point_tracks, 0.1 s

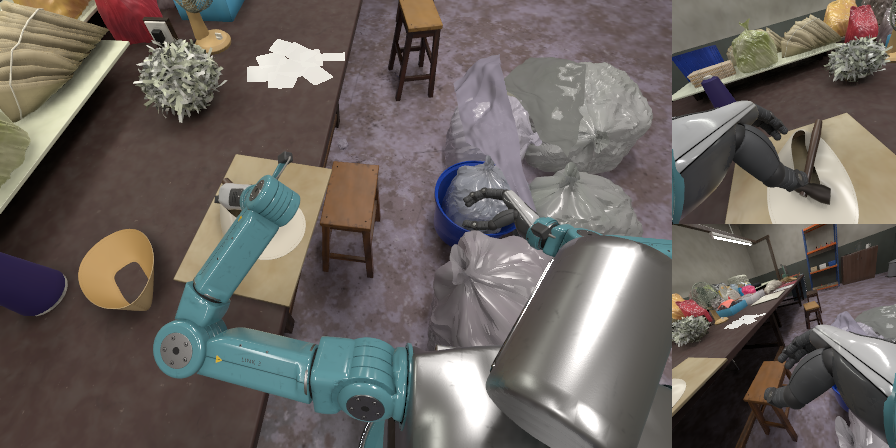R 299 -28 746, -79 10 60, 25 -85 47, 44, tips 15 17 124, 21 76 125, 4 76 125. L -195 -57 756, 6 3 100, 99 10 -6, 65, tips 15 -7 124, 21 -87 125, 4 -87 125. Camera 785, -6 -49 -87
0: (529.9, 203.4, 0.674)
1: (467.7, 222.8, 0.732)
2: (469.5, 199.1, 0.761)
3: (0.015, 0.017, 0.124)
4: (0.021, 0.076, 0.125)
5: (0.004, 0.076, 0.125)
10: (229.2, 191.2, 0.637)
11: (267.3, 199.6, 0.754)
12: (230.6, 196.1, 0.759)
13: (0.015, -0.007, 0.124)
14: (0.021, -0.087, 0.125)
15: (0.004, -0.087, 0.125)

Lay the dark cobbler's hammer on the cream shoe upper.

0: (529.9, 203.5, 0.674)
1: (467.7, 222.9, 0.732)
2: (469.5, 199.2, 0.762)
3: (0.015, 0.018, 0.124)
5: (0.004, 0.075, 0.125)
10: (221.9, 196.6, 0.611)
11: (263.6, 192.2, 0.726)
12: (225.7, 190.1, 0.732)
15: (0.004, -0.086, 0.125)
